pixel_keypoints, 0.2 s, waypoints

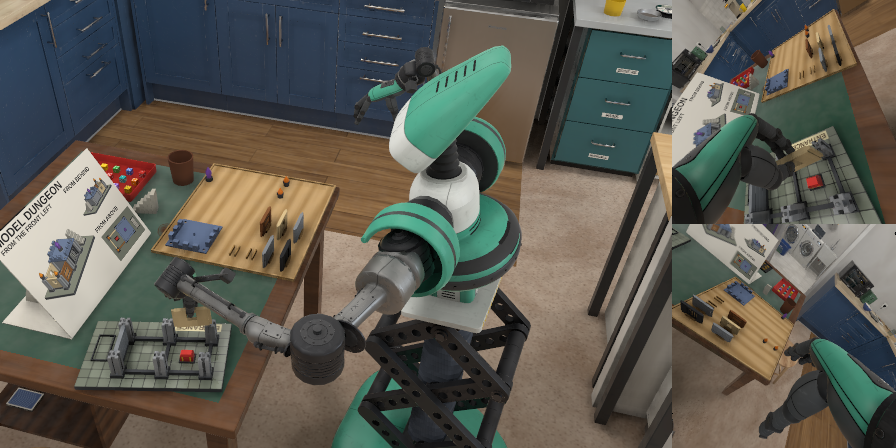R 118 -281 1864, -5 78 62, -97 -18 15, 96, tips 15 -12 123, 21 106 124, 4 106 125, -13 107 122, -28 104 102. L -326 189 1491, -5 78 63, 20 62 -76, 5, tips 15 -35 124, 24 -54 126, 6 -56 124, -10 -42 56, -22 -42 51. Base. Camera 1255, 4 -78 -62

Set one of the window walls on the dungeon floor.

R545291500t500500500i500500500 L339589475345652477345643474t502485495i497509496m500506497r500500500l501500500 B500500500
